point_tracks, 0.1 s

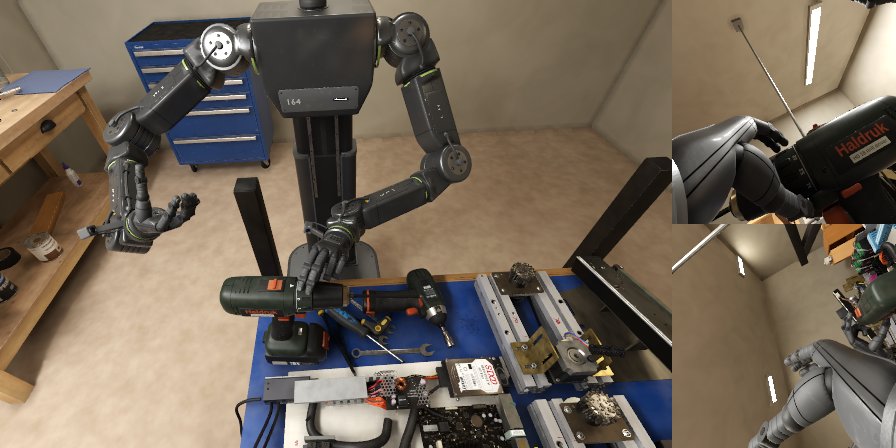R -282 -62 512, 33 -80 -51, 80 52 -31, 81, tips 13 -11 103, 17 89 104, 3 90 105, -11 90 102, -23 85 87. L -47 113 559, -33 89 -30, 4 33 94, 65, tips 13 0 105, 20 -78 106, 5 -78 106, -8 -34 55, -18 -33 50. Camera 699, -4 -71 -71
0: (154.8, 242.1, 0.572)
1: (138.9, 169.5, 0.527)
2: (178.5, 200.1, 0.496)
3: (0.013, -0.011, 0.103)
4: (0.017, 0.089, 0.104)
5: (0.003, 0.090, 0.105)
6: (-0.011, 0.090, 0.102)
7: (-0.023, 0.085, 0.087)
10: (331.2, 226.2, 0.595)
11: (310.8, 291.2, 0.600)
12: (304.8, 284.3, 0.519)
13: (0.013, 0.000, 0.105)
14: (0.020, -0.078, 0.106)
15: (0.005, -0.078, 0.106)
16: (-0.008, -0.034, 0.055)
17: (-0.018, -0.033, 0.050)

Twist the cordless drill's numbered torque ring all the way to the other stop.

0: (154.7, 242.2, 0.572)
1: (138.8, 169.6, 0.527)
2: (178.5, 200.2, 0.496)
3: (0.013, -0.010, 0.103)
4: (0.018, 0.089, 0.104)
7: (-0.023, 0.088, 0.086)
10: (330.8, 225.5, 0.595)
11: (310.7, 290.2, 0.595)
12: (305.5, 284.6, 0.525)
13: (0.013, -0.006, 0.105)
14: (0.020, -0.077, 0.106)
15: (0.005, -0.074, 0.106)
17: (-0.018, -0.034, 0.049)
